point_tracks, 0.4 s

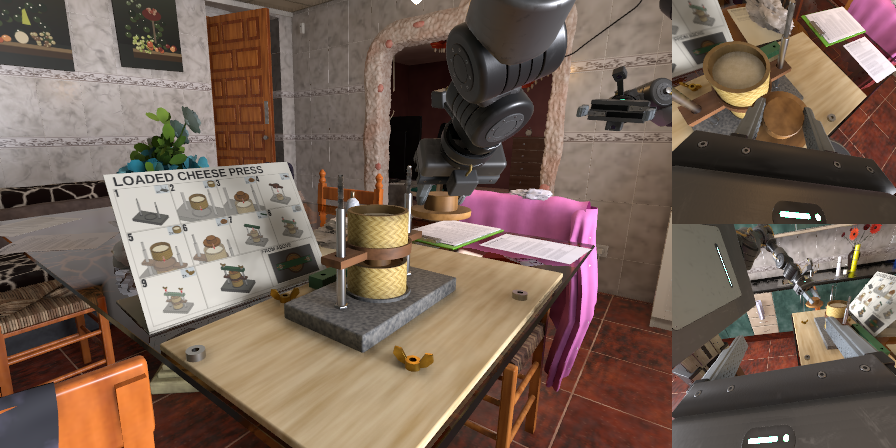R 603 -241 851, -65 28 -71, -76 -24 60, 110. L 168 -45 627, -2 44 90, 100 -1 2, 51. Base. Camera 337, -1 -97 -23
0: (618.6, 108.9, 0.936)
1: (648.3, 114.8, 0.812)
2: (577.3, 110.9, 0.891)
10: (462.5, 150.2, 0.519)
11: (461.2, 195.0, 0.628)
12: (417.5, 195.6, 0.626)
base: (0.000, 0.000, 0.000)

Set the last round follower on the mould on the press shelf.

0: (618.4, 109.0, 0.937)
1: (648.0, 114.9, 0.813)
2: (577.1, 110.9, 0.891)
10: (440.7, 136.2, 0.551)
11: (433.3, 181.2, 0.662)
12: (398.7, 182.0, 0.654)
